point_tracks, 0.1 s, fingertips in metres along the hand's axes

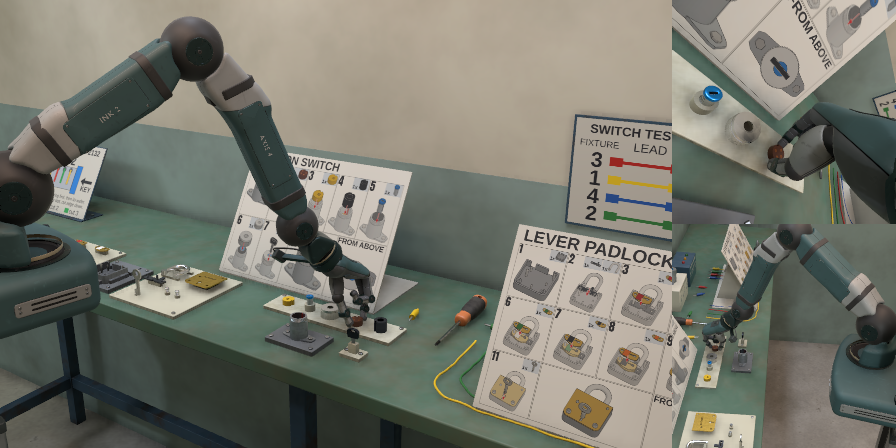R 39 179 1429, 16 98 15, 75 -22 62, 11, tips 15 28 124, 15 64 126, 7 44 71. Camera 650, -1 -95 -32
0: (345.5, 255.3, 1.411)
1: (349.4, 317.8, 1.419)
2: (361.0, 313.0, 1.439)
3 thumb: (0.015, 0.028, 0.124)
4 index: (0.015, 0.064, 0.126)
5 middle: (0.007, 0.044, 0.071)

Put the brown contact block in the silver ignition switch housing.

0: (353.5, 256.6, 1.394)
1: (350.8, 316.6, 1.423)
2: (359.8, 314.4, 1.432)
3 thumb: (0.015, 0.035, 0.123)
4 index: (0.016, 0.058, 0.125)
5 middle: (0.007, 0.044, 0.068)
